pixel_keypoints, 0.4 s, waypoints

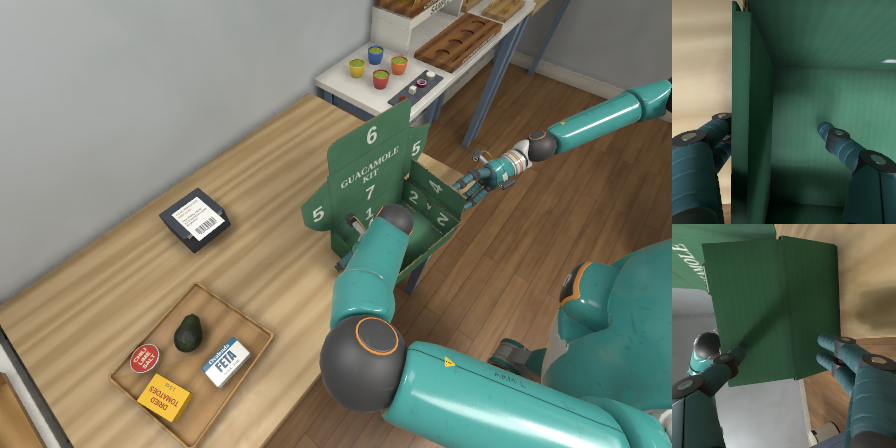R 290 -63 810, -85 53 4, 29 39 87, 80, tips 0 -52 145, 12 45 147, -12 45 147. L 55 87 810, -21 37 90, 77 -51 38, 74, tips 0 47 145, 12 -45 147, -12 -45 147. Base. Camera 1564, -1 -56 -83

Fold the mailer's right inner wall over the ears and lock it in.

R642423484600463513605477506t500505502i500500500m500500500 L536529506536536507506570502t500505500i500500500m500499500 B500500500
